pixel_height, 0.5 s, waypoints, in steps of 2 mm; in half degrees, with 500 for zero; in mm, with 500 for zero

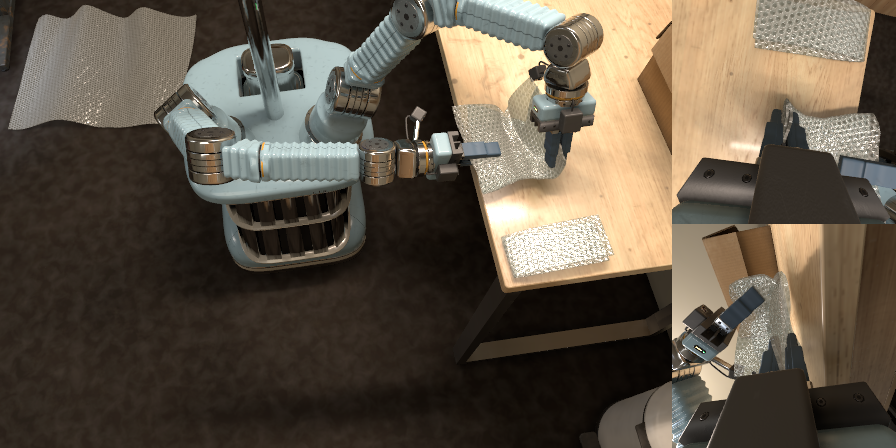R 258 1035 599, 99 11 13, -10 99 -2, 9. L 365 1004 567, 6 88 -46, -99 0 -13, 8. Camera 1930, -3 91 40, 100 4 0

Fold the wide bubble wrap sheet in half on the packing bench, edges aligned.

R485154448500500496497 L555157463500500500496
